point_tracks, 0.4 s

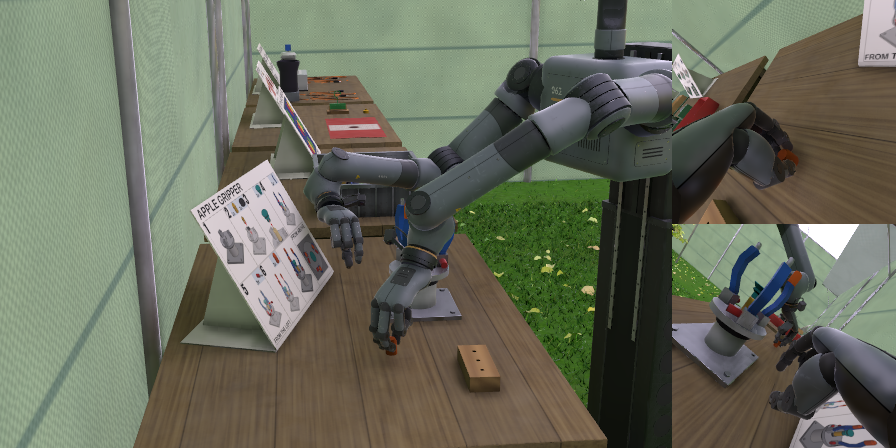R 33 74 1730, 14 97 -22, 20 -24 -95, 16, tips 16 24 123, 26 69 125, 6 44 75, -13 40 66. L 97 205 1436, 2 96 29, 61 -24 76, 11, tips 16 -34 123, 25 -61 125, 6 -61 124, -13 -40 60. Base. Camera 1510, -2 -96 -29
0: (342.5, 203.8, 1.756)
1: (348.6, 259.6, 1.747)
2: (352.4, 256.2, 1.713)
3: (0.016, 0.024, 0.123)
4: (0.026, 0.069, 0.125)
5: (0.006, 0.044, 0.075)
6: (-0.013, 0.040, 0.066)
10: (390.3, 274.9, 1.401)
11: (394.8, 335.5, 1.448)
12: (385.1, 341.5, 1.425)
13: (0.016, -0.034, 0.123)
14: (0.025, -0.061, 0.125)
15: (0.006, -0.061, 0.124)
16: (-0.013, -0.040, 0.060)
base: (0.000, 0.000, 0.000)

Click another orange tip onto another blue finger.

0: (342.6, 203.7, 1.756)
1: (348.7, 259.5, 1.747)
2: (352.4, 256.1, 1.713)
10: (390.6, 264.6, 1.396)
11: (393.6, 326.7, 1.439)
12: (387.1, 330.6, 1.423)
13: (0.020, -0.058, 0.113)
14: (0.024, -0.049, 0.120)
15: (0.006, -0.048, 0.118)
16: (-0.013, -0.041, 0.058)
